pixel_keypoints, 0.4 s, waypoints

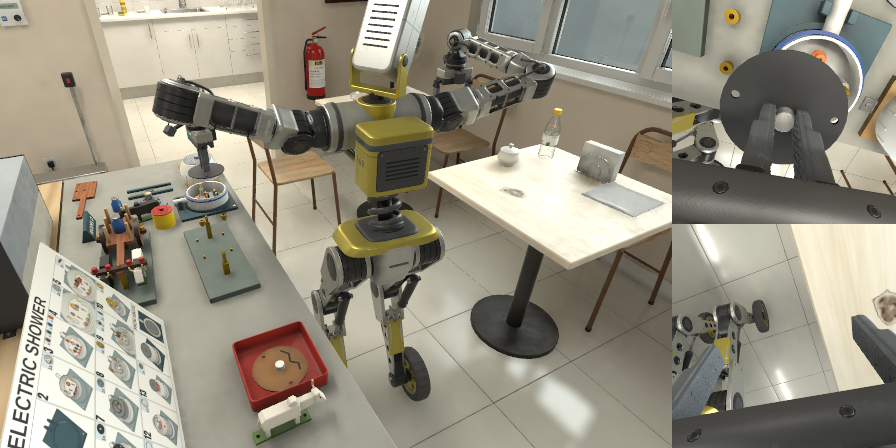R 400 -422 1491, 1 84 54, 94 -19 29, 110. L -395 -176 1287, 1 84 54, -52 -45 73, 16. Base. Camera 697, -1 -84 -54

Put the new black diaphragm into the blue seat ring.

R617266500 L361377544368428537369432547 B499500500
